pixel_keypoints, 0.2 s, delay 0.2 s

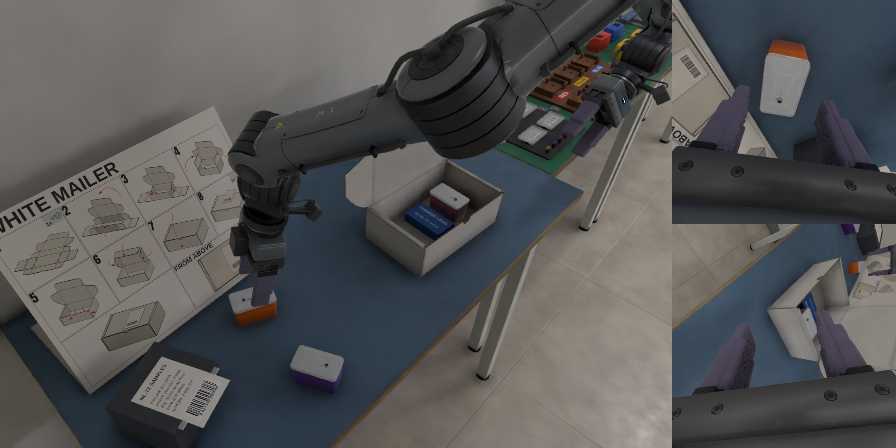R 468 -163 1044, -63 78 3, -57 -43 -70, 60. L -136 97 890, -21 77 61, 38 63 -68, 64. Base. Camera 1563, 0 -73 -68

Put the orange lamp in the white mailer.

R777302500 L427533540 B500500500
